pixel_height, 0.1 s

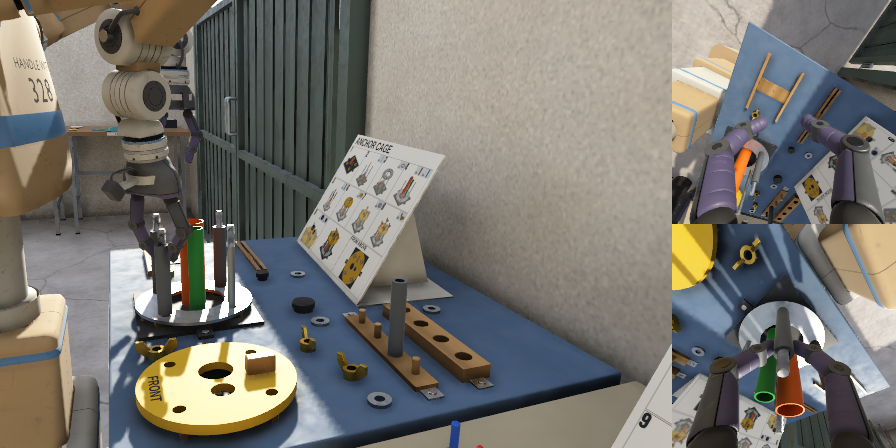R -255 245 782, 6 99 16, -92 -1 39, 13, tips 0 -16 145, 0 14 146. L -329 146 1130, 0 100 0, 61 0 79, 38, tips 0 28 146, 0 -27 146. Base. Camera 367, 1 24 97, 100 -3 0

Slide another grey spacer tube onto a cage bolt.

R162253118500500500487t500512496i500482492 L176156221500500500501t500500500i500500500 B500500500
